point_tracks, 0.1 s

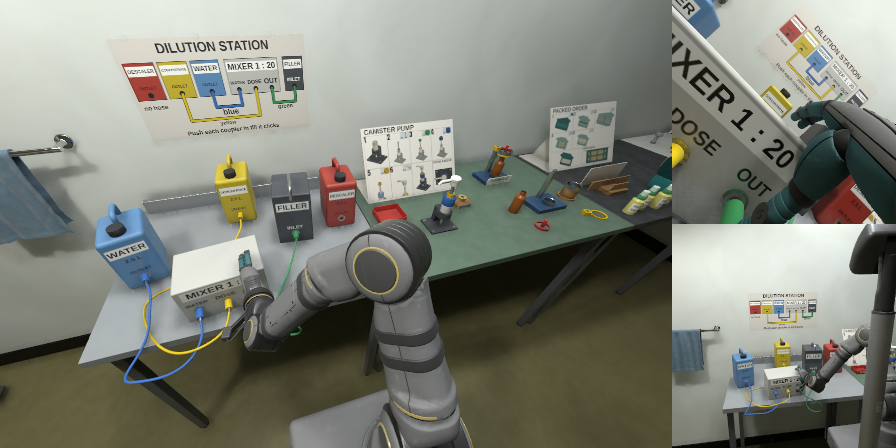R -225 142 685, -25 17 95, -28 -95 10, 81, tips 13 -22 96, 18 101 97, 3 102 98. Base. Camera 657, 0 -76 -65
0: (245.8, 278.5, 0.570)
1: (254.1, 296.0, 0.680)
2: (244.5, 258.6, 0.690)
3: (0.013, -0.022, 0.096)
4: (0.018, 0.101, 0.097)
5: (0.003, 0.102, 0.098)
base: (0.000, 0.000, 0.000)

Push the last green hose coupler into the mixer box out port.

0: (246.2, 276.2, 0.575)
1: (254.7, 295.6, 0.682)
2: (245.3, 258.4, 0.696)
3: (0.013, -0.023, 0.096)
4: (0.018, 0.102, 0.097)
5: (0.004, 0.102, 0.098)
